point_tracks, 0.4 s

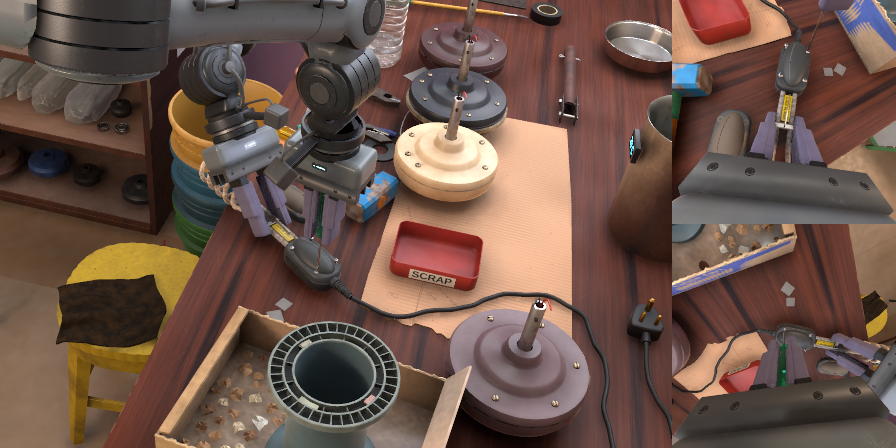R -17 4 1011, -9 75 66, -89 -36 29, 13. L -88 -2 1137, 35 92 18, -75 39 -54, 25. Camera 782, 9 -74 -66
0: (330.1, 145.7, 0.932)
1: (333.2, 231.7, 1.007)
2: (309.2, 221.8, 1.016)
10: (236.4, 137.5, 1.116)
11: (256.2, 227.8, 1.125)
12: (282.7, 214.8, 1.149)

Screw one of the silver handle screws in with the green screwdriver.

0: (330.1, 148.5, 0.934)
1: (323.3, 234.4, 1.006)
2: (319.3, 223.1, 1.021)
10: (236.6, 137.7, 1.116)
11: (263.7, 224.4, 1.132)
12: (275.5, 218.7, 1.142)
